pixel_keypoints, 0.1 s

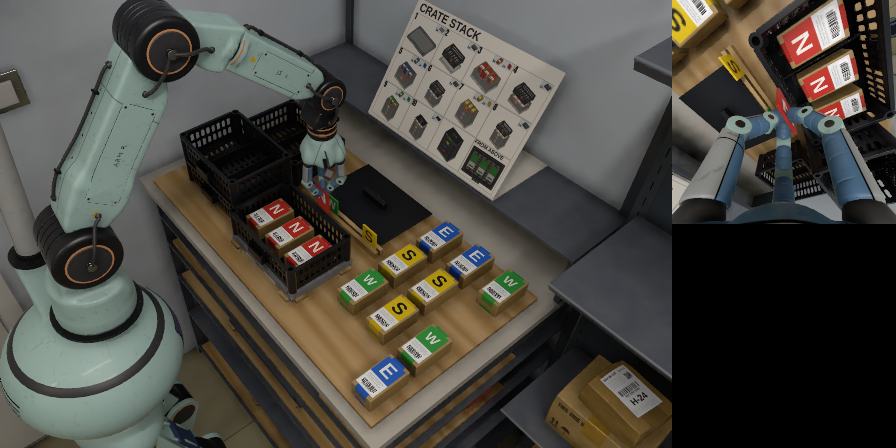R -27 -78 1346, 0 70 71, -93 -26 26, 1, tips 0 -7 146, 9 6 147, -6 3 146. Base. Camera 1091, 0 -70 -71

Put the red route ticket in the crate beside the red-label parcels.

R464384478469452480462449479t500508496i487492493m510495494 B500500500
